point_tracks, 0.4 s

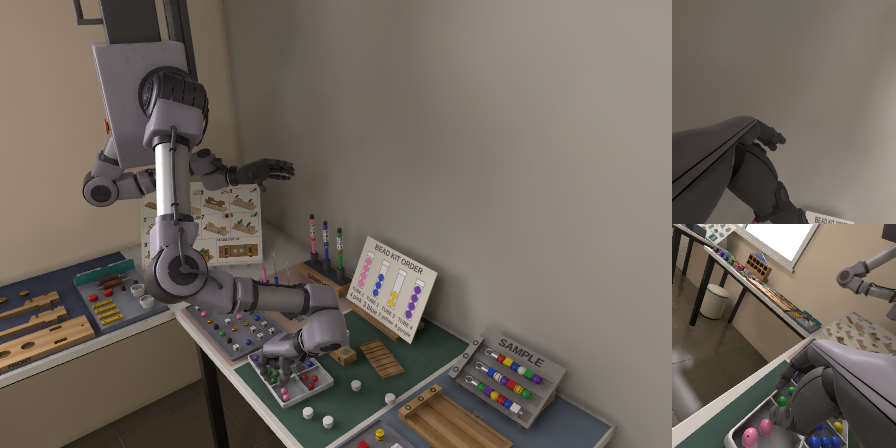R -141 356 1091, -16 87 47, -83 -37 42, 9, tips 15 29 124, 22 64 125, 5 43 74, -11 40 66, -27 38 59. L -181 -142 1455, 76 43 -49, -64 62 -45, 96, tips 15 12 123, 26 -105 124, 5 -106 125, -16 -106 121, -40 -102 103. Base. Camera 1560, -3 -91 -41
0: (279.1, 337.8, 1.035)
1: (278.9, 380.6, 1.085)
2: (269.0, 374.0, 1.097)
3: (0.015, 0.029, 0.124)
4: (0.022, 0.064, 0.125)
5: (0.005, 0.043, 0.074)
6: (-0.011, 0.040, 0.066)
7: (-0.027, 0.038, 0.059)
10: (249.8, 162.4, 1.513)
11: (262.7, 187.9, 1.429)
12: (288.9, 166.0, 1.481)
13: (0.015, 0.012, 0.123)
14: (0.026, -0.105, 0.124)
15: (0.005, -0.106, 0.125)
16: (-0.016, -0.106, 0.121)
17: (-0.040, -0.102, 0.103)
base: (0.000, 0.000, 0.000)

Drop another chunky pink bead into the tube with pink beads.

0: (279.2, 334.5, 1.028)
1: (282.0, 378.6, 1.076)
2: (272.2, 372.5, 1.089)
6: (-0.011, 0.040, 0.065)
7: (-0.027, 0.038, 0.060)
10: (249.7, 162.5, 1.513)
11: (262.7, 188.0, 1.428)
12: (288.9, 166.1, 1.481)
